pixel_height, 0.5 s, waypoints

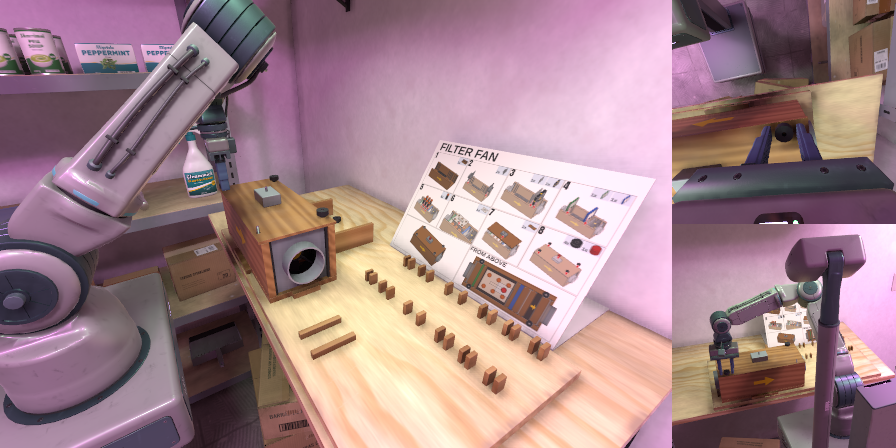R -303 239 783, 0 100 0, -42 0 91, 35. Base. Camera 416, -2 42 91, 100 4 0

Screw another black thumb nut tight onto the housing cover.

R223182178499374500500 B500500500
